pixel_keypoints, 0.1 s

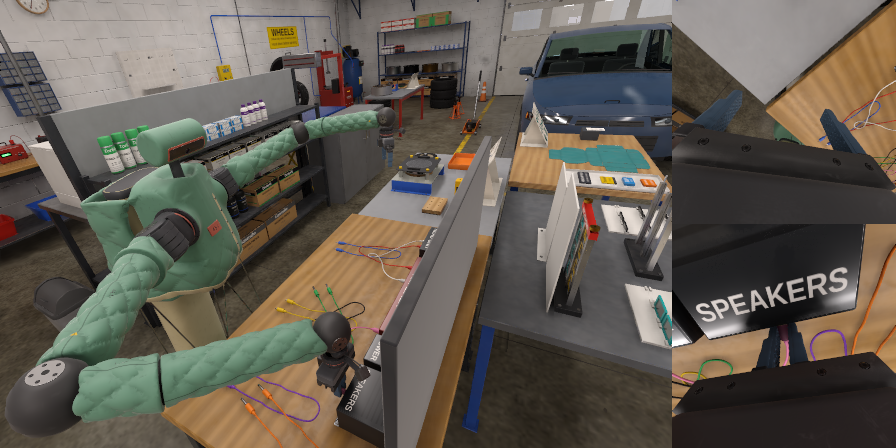R 10 423 826, 9 87 49, -48 47 -74, 13. L 253 -314 1586, 9 87 49, 10 48 -87, 110. Base. Camera 814, -10 -87 -49

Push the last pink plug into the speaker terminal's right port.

R500698496507739491504749502 L549368500 B500500500
